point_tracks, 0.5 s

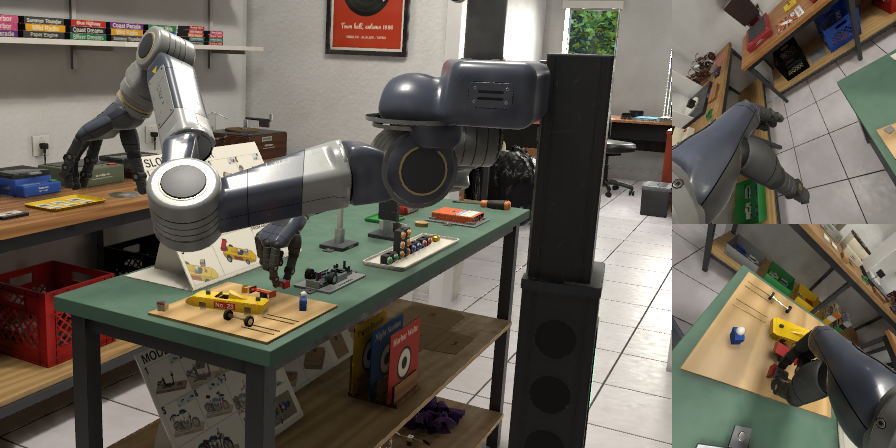R -111 112 1598, -6 98 19, -61 11 -78, 7, tips 15 31 124, 16 61 125, 6 44 67, -10 40 59, -21 40 54. L -362 -65 1275, -3 98 21, 94 11 -33, 96, tips 15 12 123, 21 -106 124, 4 -106 125, -13 -107 122, -28 -104 102. Base. Camera 499, 4 -98 -21
0: (282.5, 220.0, 1.575)
1: (284.2, 277.4, 1.608)
2: (275.4, 279.6, 1.587)
3: (0.015, 0.031, 0.124)
4: (0.016, 0.061, 0.125)
5: (0.006, 0.044, 0.067)
6: (-0.010, 0.040, 0.059)
7: (-0.021, 0.040, 0.054)
10: (108.1, 107.7, 1.250)
11: (141.0, 186.1, 1.256)
12: (80.1, 179.7, 1.294)
13: (0.015, 0.012, 0.123)
14: (0.021, -0.106, 0.124)
15: (0.004, -0.106, 0.125)
16: (-0.013, -0.107, 0.122)
17: (-0.028, -0.104, 0.102)
base: (0.000, 0.000, 0.000)

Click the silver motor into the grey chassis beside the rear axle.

0: (293.1, 205.5, 1.611)
1: (295.9, 262.2, 1.641)
2: (294.1, 264.3, 1.622)
3: (0.016, 0.035, 0.123)
4: (0.016, 0.058, 0.125)
5: (0.007, 0.044, 0.067)
6: (-0.011, 0.042, 0.058)
7: (-0.021, 0.041, 0.053)
10: (108.3, 107.7, 1.250)
11: (141.1, 186.1, 1.257)
12: (80.1, 179.7, 1.295)
